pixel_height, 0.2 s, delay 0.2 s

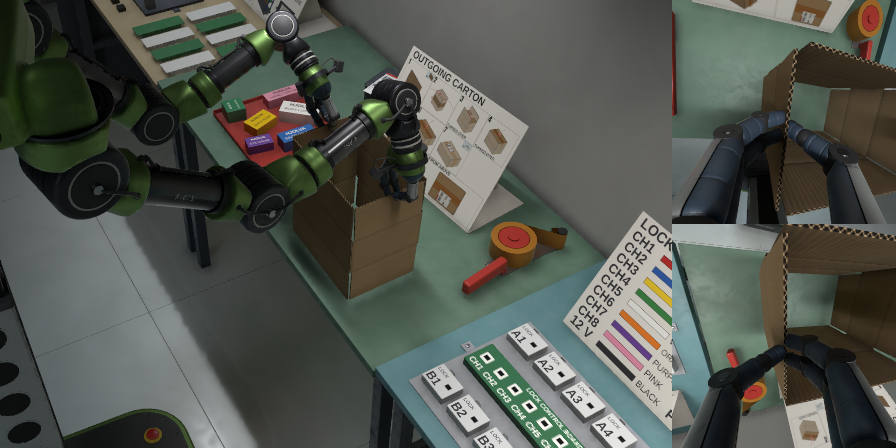R 139 1222 1375, -12 97 23, -58 -26 77, 0, tips 0 -6 143, 12 8 146, -12 6 146. L 0 1223 1605, 30 95 -10, 54 -25 -81, 0, tips 0 8 144, 12 -6 146, -12 -7 146. Base. Camera 1513, 1 69 72, 100 -1 0

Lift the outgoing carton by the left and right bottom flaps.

R393194285500505499500t500521489i500473483m500476486 L328126284500505498500t500472482i500522487m500524487 B500500500
